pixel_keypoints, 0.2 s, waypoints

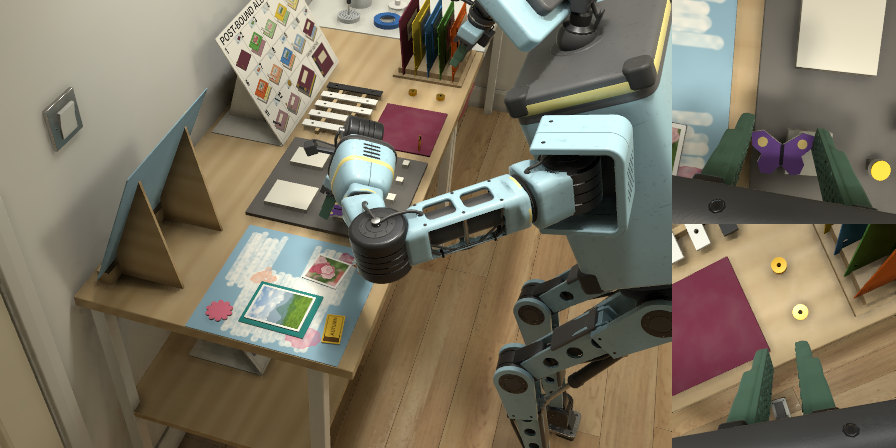R 299 -406 1967, -30 57 76, 52 -57 63, 20. L -10 -41 1687, -28 61 74, 44 -60 67, 49. Base. Camera 1144, -1 -75 -66

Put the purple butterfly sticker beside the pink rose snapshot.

R641197500616258500623247500 L495434481486477481471503483 B500500500
